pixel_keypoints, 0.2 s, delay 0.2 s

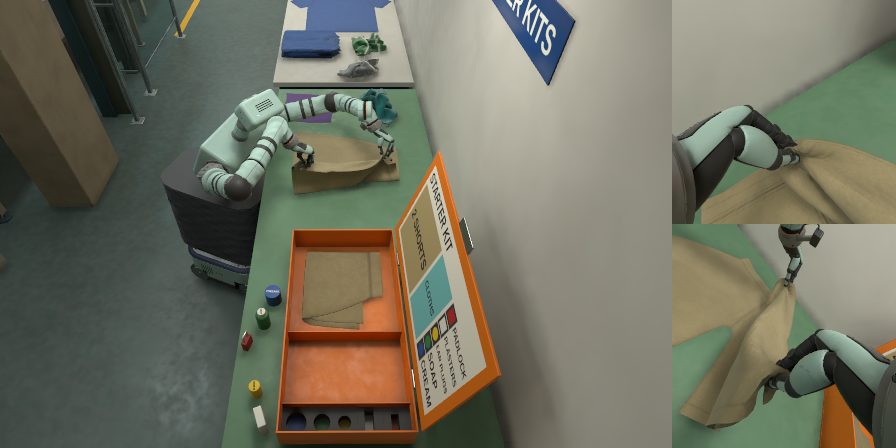R -117 -236 1671, 0 69 73, 100 0 1, 0, tips 13 30 105, 18 40 105, 3 40 106. L 204 -285 1772, -6 93 37, -99 -10 8, 0, tips 12 -31 105, 19 -42 106, 4 -42 104. Base. Camera 1238, 0 -67 -74

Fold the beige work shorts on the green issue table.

R468369499467408497472408497t506541474i495472481m502484489 L550351515545394500550395500t507456471i494530481m501512492 B500500500
